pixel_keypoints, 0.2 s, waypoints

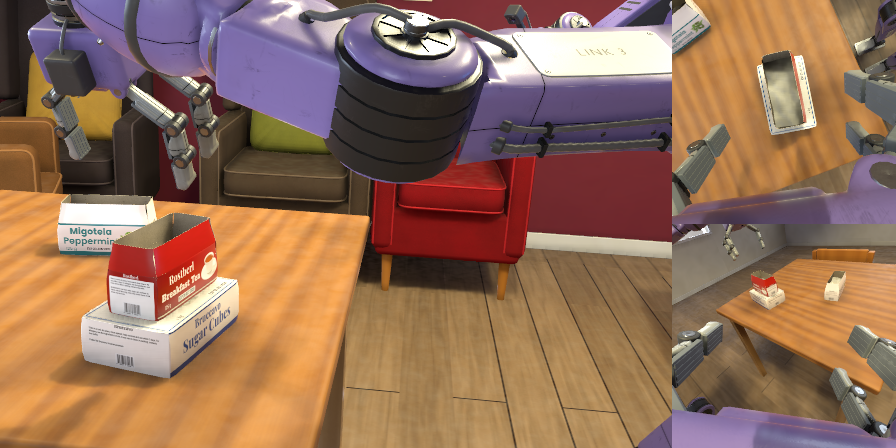R 212 -214 1201, -78 45 -44, -45 9 89, 128. L -205 -65 779, 10 76 64, 95 12 -30, 128. Camera 398, 4 -95 -29

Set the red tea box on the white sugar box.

done
